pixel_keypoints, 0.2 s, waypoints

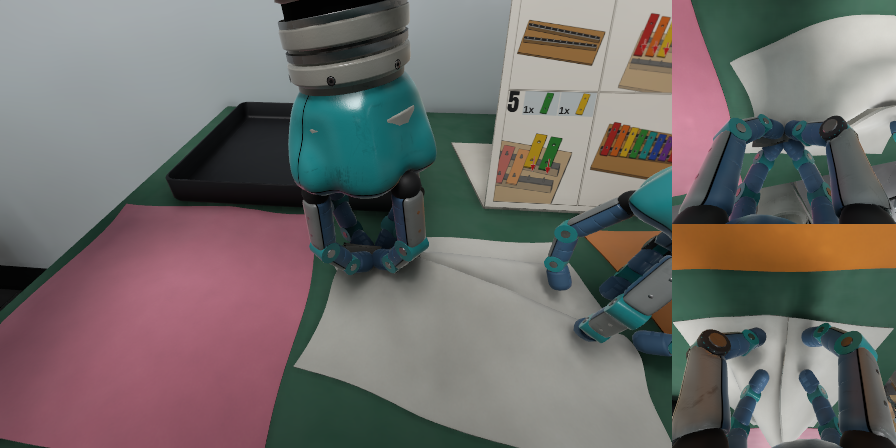R 205 62 223, -16 74 65, -78 31 -54, 47, tips 0 -30 123, 30 0 123, 0 30 123, -30 0 123. L 29 22 227, 18 77 61, 79 -48 38, 6, tips 0 10 120, 10 0 120, 0 -9 120, -7 0 119. Base. Head 4 40. Camera 226, 0 -77 -64

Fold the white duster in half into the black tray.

R900420500776589510748659488t500495500i506500500m500506500r494500500 L515295499546530494527549504t500488492i479500486m500520486r518500487 E500501
